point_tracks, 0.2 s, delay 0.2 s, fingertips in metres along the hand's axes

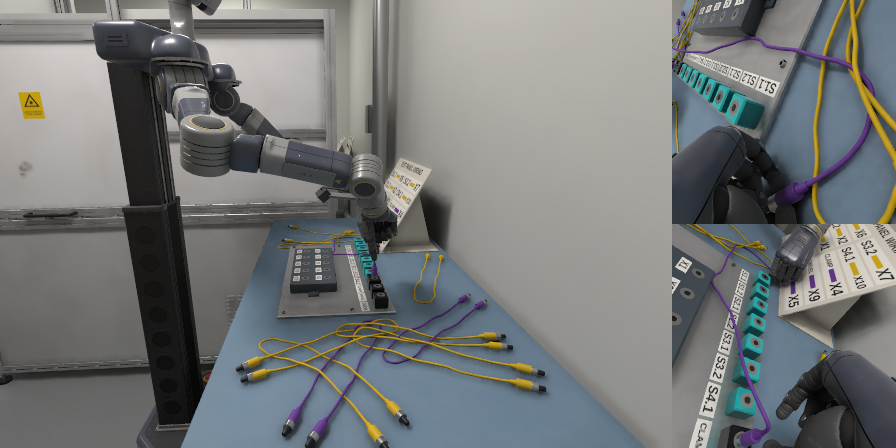R 95 68 893, 11 95 29, 26 -31 91, 10, tips 15 29 124, 15 65 126, 7 43 74, -10 41 66, -22 39 59. L 126 61 1318, 30 92 27, 34 -36 87, 2, tips 18 -35 105, 18 -59 106, 7 -44 69, -10 -40 61, -21 -40 56. Base. Camera 405, -1 -96 -26
0: (370.3, 203.2, 0.857)
1: (373.2, 253.5, 0.879)
2: (375.2, 248.8, 0.906)
3 thumb: (0.015, 0.029, 0.124)
4 index: (0.015, 0.065, 0.126)
5 middle: (0.007, 0.043, 0.074)
6 ring: (-0.010, 0.041, 0.066)
7 little: (-0.022, 0.039, 0.059)
10: (360.7, 209.1, 1.286)
11: (371.0, 238.9, 1.327)
12: (369.4, 241.5, 1.308)
13 thumb: (0.018, -0.035, 0.105)
14 index: (0.018, -0.059, 0.106)
15 middle: (0.007, -0.044, 0.069)
16 ring: (-0.010, -0.040, 0.061)
17 little: (-0.021, -0.040, 0.056)
base: (0.000, 0.000, 0.000)

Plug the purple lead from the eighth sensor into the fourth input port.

0: (370.5, 203.3, 0.858)
1: (373.4, 253.6, 0.879)
2: (375.4, 248.8, 0.907)
4 index: (0.015, 0.065, 0.125)
7 little: (-0.022, 0.039, 0.060)
10: (360.8, 206.0, 1.284)
11: (370.9, 236.1, 1.325)
12: (369.4, 238.3, 1.308)
13 thumb: (0.018, -0.040, 0.103)
14 index: (0.019, -0.053, 0.104)
15 middle: (0.007, -0.044, 0.064)
16 ring: (-0.010, -0.041, 0.058)
17 little: (-0.021, -0.040, 0.053)
